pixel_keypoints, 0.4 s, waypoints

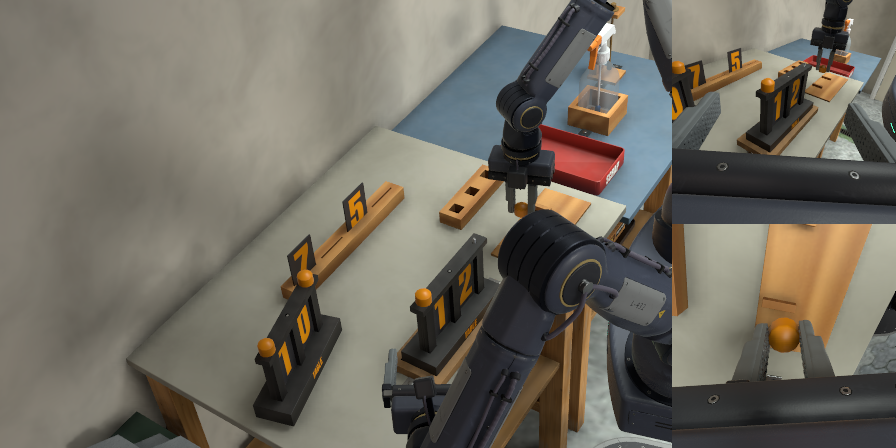R 345 -33 1765, 13 75 65, 93 13 -34, 25. L 139 187 1319, 10 -57 82, 99 -4 -15, 110. Base. Camera 1259, -13 -75 -65

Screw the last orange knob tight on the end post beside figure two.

R667399464663482460673475472 L598794500 B500500500
